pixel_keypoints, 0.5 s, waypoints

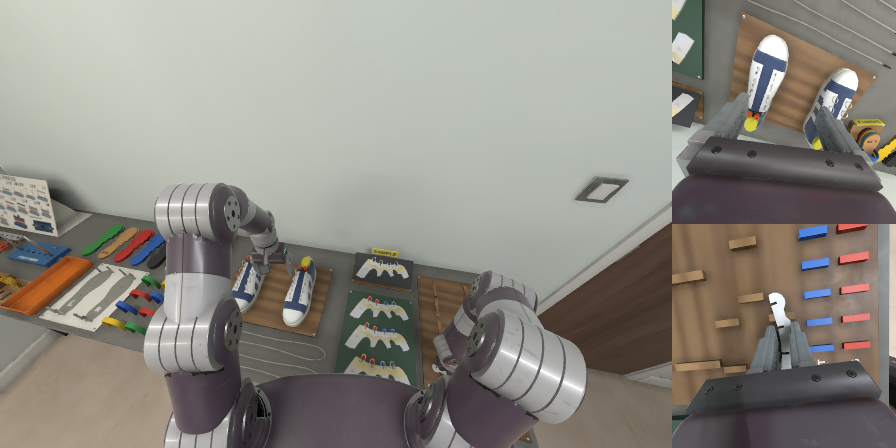R 399 492 736, 42 70 58, -15 68 -71, 20. L -203 158 753, 0 72 69, -100 -1 2, 94. Base. Camera 886, 0 -72 -69

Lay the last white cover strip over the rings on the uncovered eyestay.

R615703501618714496621729505 L432534500422568500456569500 B500500500
